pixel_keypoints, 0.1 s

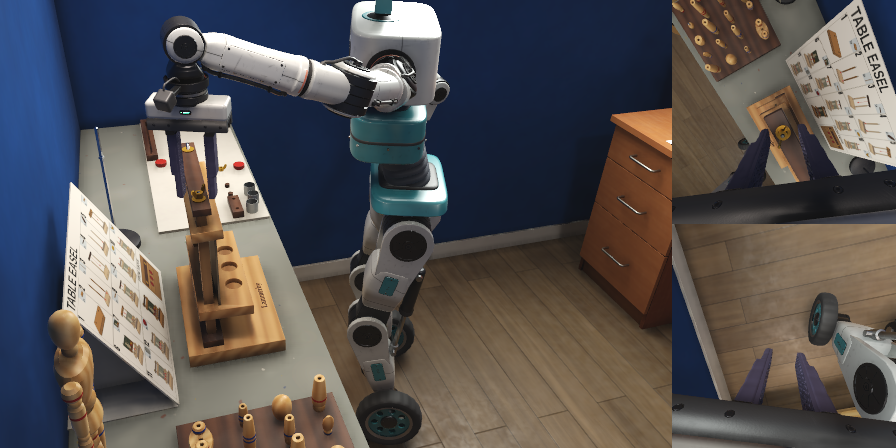R 155 21 2318, -3 84 54, -4 54 -84, 36. L -240 -60 1120, -3 85 53, -100 -5 2, 43. Base. Camera 1728, 3 -84 -54

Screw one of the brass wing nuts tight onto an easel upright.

R544464500 L355351500343452490379442510 B500500500
